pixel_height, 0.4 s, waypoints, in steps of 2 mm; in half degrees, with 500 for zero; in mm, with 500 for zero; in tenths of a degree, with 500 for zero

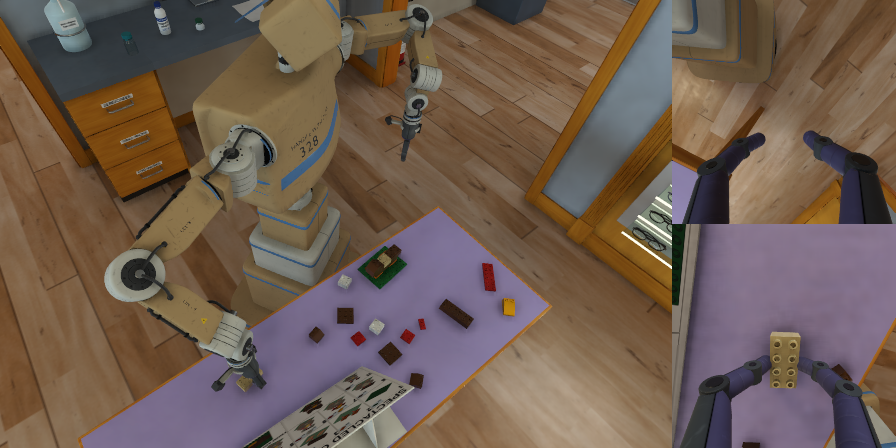R -201 1104 331, 1 100 -1, -77 1 63, 25, tips 0 -21 145, 0 20 146. L 268 1054 1108, 0 100 0, 27 0 96, 43, tips 0 31 146, 0 -29 147. Base. Camera 1861, 2 80 60, 100 -2 0

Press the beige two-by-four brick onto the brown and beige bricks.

R291340397501504500485t500529486i500458476 L404151404500500500501t500500500i500500500
